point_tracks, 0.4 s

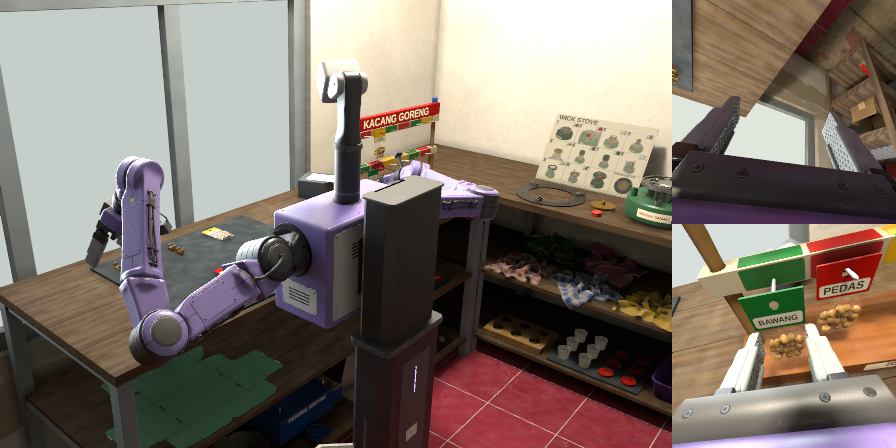R 140 -137 2324, -64 15 75, 71 -25 65, 47. L -497 58 1419, -48 73 48, -35 34 -87, 94. Base. Camera 1621, 1 -93 -37
0: (398.1, 177.9, 2.233)
1: (367.7, 186.6, 2.302)
2: (380.4, 182.6, 2.346)
10: (125.2, 208.9, 1.361)
11: (89.6, 260.1, 1.370)
12: (123.9, 240.2, 1.469)
base: (0.000, 0.000, 0.000)

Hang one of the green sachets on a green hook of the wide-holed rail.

0: (392.3, 177.1, 2.252)
1: (362.7, 185.6, 2.321)
2: (374.6, 181.9, 2.363)
10: (125.1, 209.0, 1.362)
11: (89.5, 260.1, 1.370)
12: (123.8, 240.2, 1.469)
